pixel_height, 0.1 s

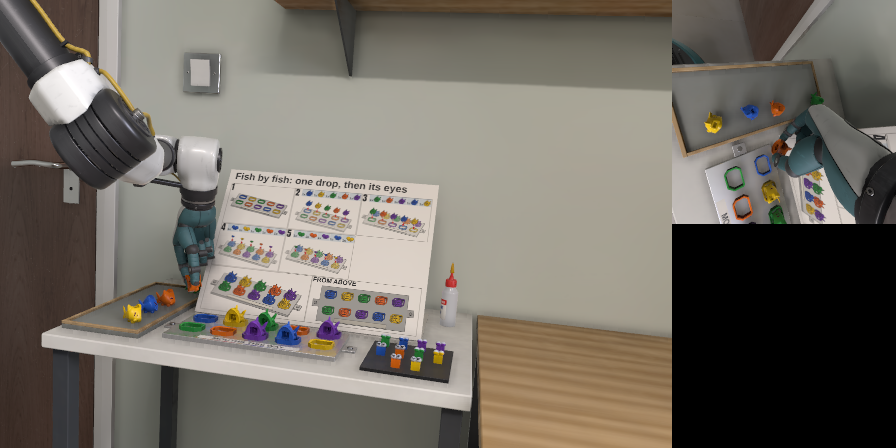R -244 266 1089, 24 92 -32, -42 40 82, 11, tips 15 29 124, 16 65 126, 7 45 63, -10 43 56, -22 41 51. Base. Camera 336, 1 13 99, 100 -6 0

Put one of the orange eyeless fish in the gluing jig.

R198283070495470508489t501512497i502488497m500500500r500499500l501499501 B500500500
